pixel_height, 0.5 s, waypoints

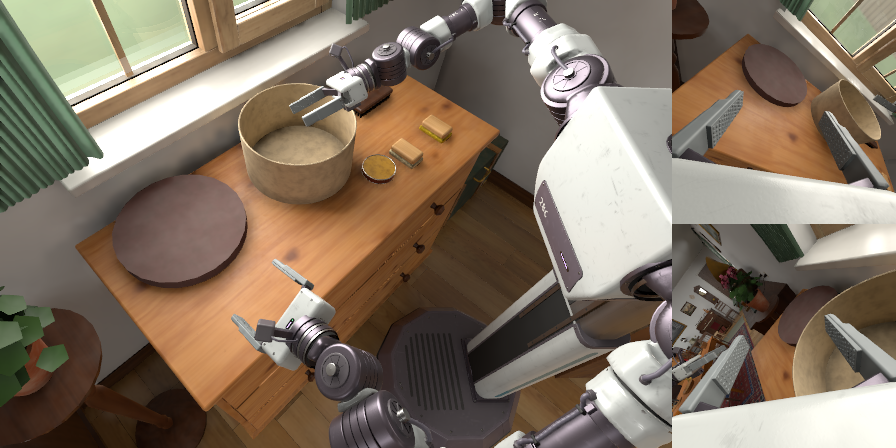R -42 592 677, -85 27 -45, -30 45 84, 104. L -95 633 266, -63 40 66, 56 -35 75, 104. Camera 847, 5 84 55, 100 -6 0

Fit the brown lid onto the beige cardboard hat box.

R218147234503506490500 L224311154480498486500
